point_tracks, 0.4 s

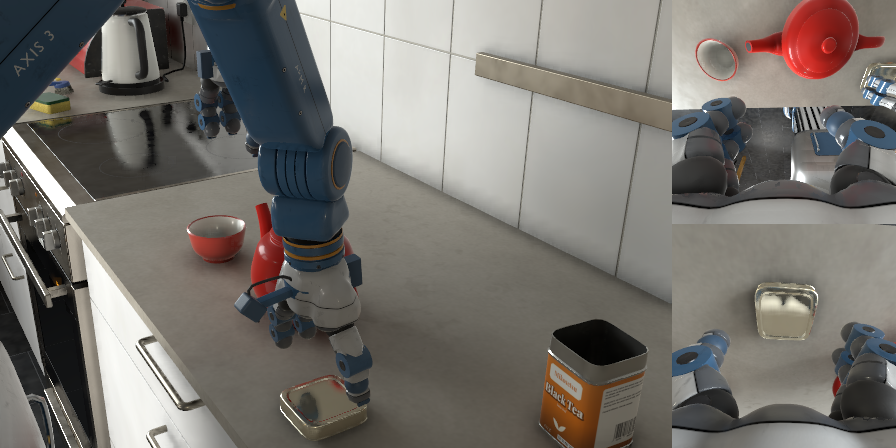R -13 137 818, 7 90 44, -53 -34 78, 104, tips 0 -64 116, 15 63 117, -15 63 117. L -123 -120 974, 0 92 40, 55 34 -77, 69, tips 0 47 116, 15 -45 117, -15 -45 117. Camera 528, 0 -92 -40
0: (313.6, 252.6, 0.765)
1: (355.2, 382.4, 0.769)
2: (294.1, 326.7, 0.866)
3: (0.000, -0.064, 0.116)
4: (0.015, 0.063, 0.117)
5: (-0.015, 0.063, 0.117)
10: (231.6, 30.4, 0.925)
11: (252.9, 136.6, 0.940)
12: (221.0, 119.2, 1.008)
13: (0.000, 0.047, 0.116)
14: (0.015, -0.045, 0.117)
15: (-0.015, -0.045, 0.117)

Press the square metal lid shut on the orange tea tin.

0: (313.3, 259.4, 0.769)
1: (354.6, 388.4, 0.774)
2: (293.9, 332.2, 0.870)
10: (231.6, 30.4, 0.925)
11: (252.9, 136.7, 0.939)
12: (221.0, 119.2, 1.008)
14: (0.016, -0.045, 0.117)
